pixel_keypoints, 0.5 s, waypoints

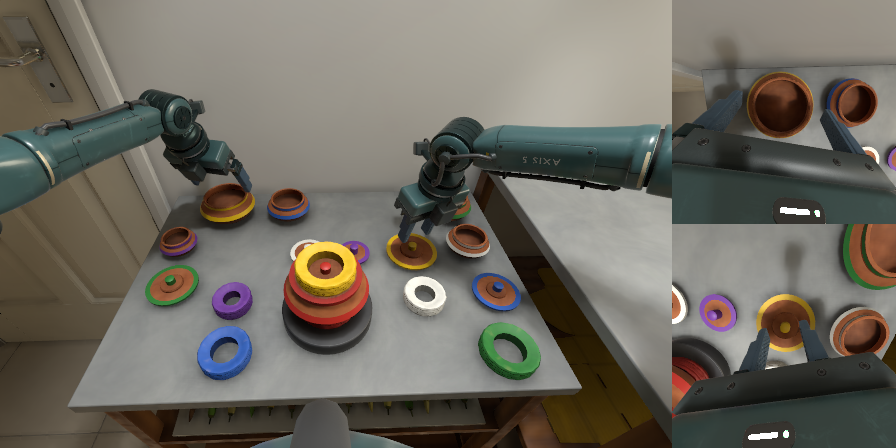R 152 14 628, -9 60 79, 91 -28 31, 42. L -246 -89 702, 10 40 91, 97 15 -17, 110. Base. Camera 491, 0 -74 -67

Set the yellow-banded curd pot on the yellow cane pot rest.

R599445500 L362404530416456526362445525 B500500500
